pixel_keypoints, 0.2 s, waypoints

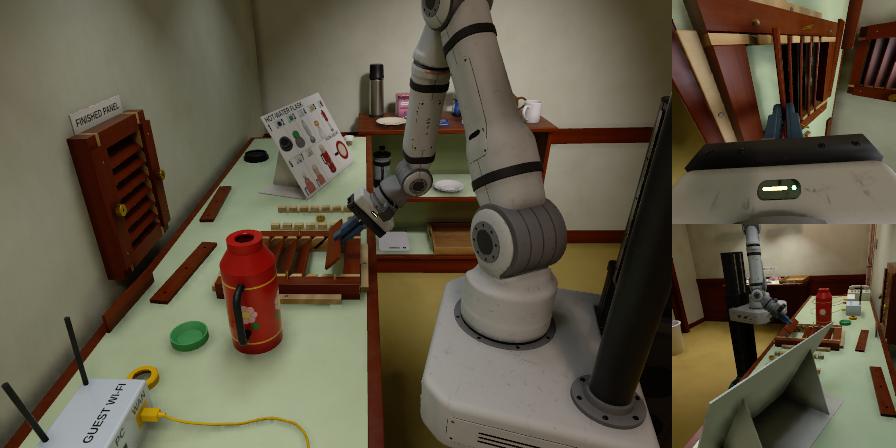R 11 32 1091, -72 61 34, -69 -65 -30, 6. Base. Camera 1401, -3 -90 -44

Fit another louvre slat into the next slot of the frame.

R540479504505529503500521505 B500500500
